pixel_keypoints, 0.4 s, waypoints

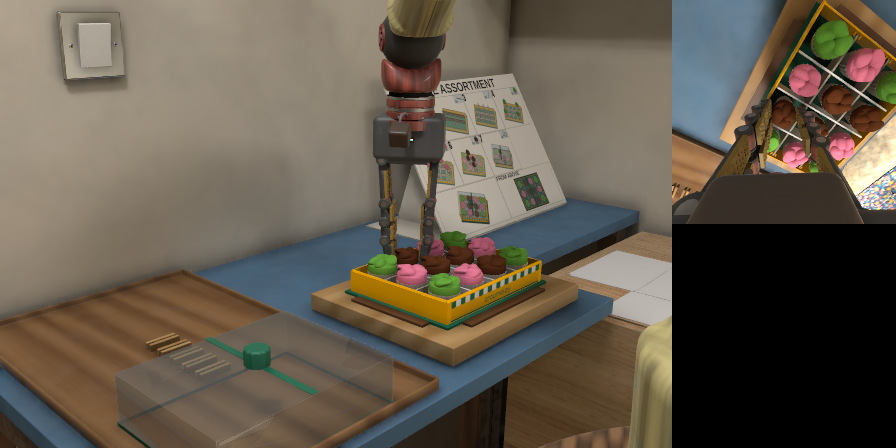R 99 28 1010, 1 96 28, 98 5 -20, 32. Camera 393, 0 -96 -28

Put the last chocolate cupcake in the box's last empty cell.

R572401504553526503587529504
